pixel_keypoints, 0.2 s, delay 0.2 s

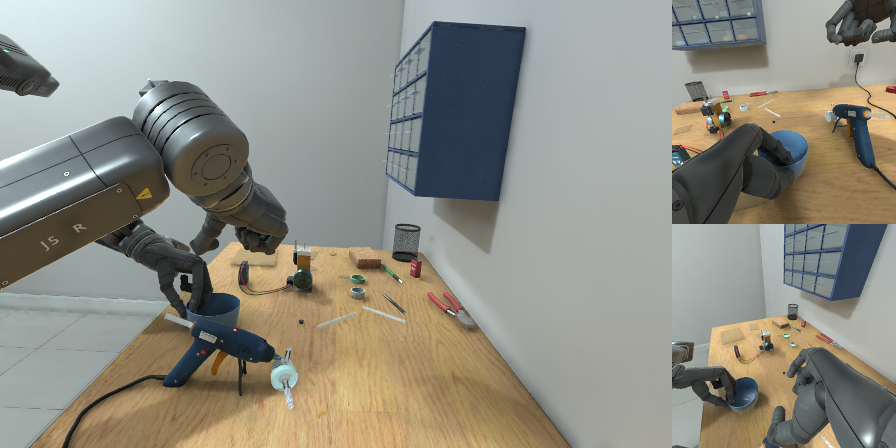R -141 28 502, -44 66 61, 68 -20 71, 28, tips 16 17 107, 16 77 108, 6 43 74, -10 40 66, -21 39 59. L -259 150 661, 28 91 -29, -94 21 -25, 0, tips 16 -38 124, 24 -52 126, 7 -53 125, -10 -43 56, -22 -42 51. Camera 348, 6 -97 -23

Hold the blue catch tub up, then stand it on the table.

R423432500381536504409525497t500501500i500499500m500500499r500500500l500500500 L343531500348627500360622500t501490497i498506497m499505498r500500500l501501501
